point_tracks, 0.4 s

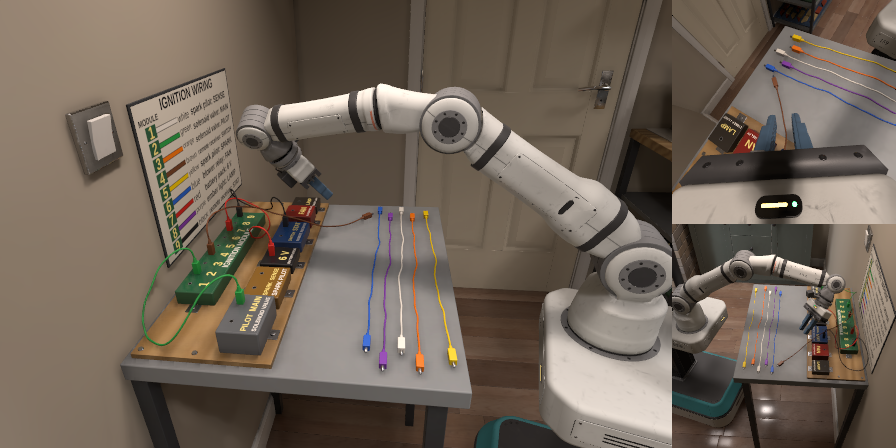R -28 -77 990, 57 51 64, 45 46 -77, 22. Base. Camera 1350, -4 -89 -46
0: (289.4, 158.5, 0.913)
1: (318.9, 186.4, 1.006)
2: (326.6, 193.5, 0.974)
base: (0.000, 0.000, 0.000)

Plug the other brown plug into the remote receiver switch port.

0: (307.2, 185.4, 0.977)
1: (339.0, 199.8, 1.069)
2: (348.3, 205.3, 1.038)
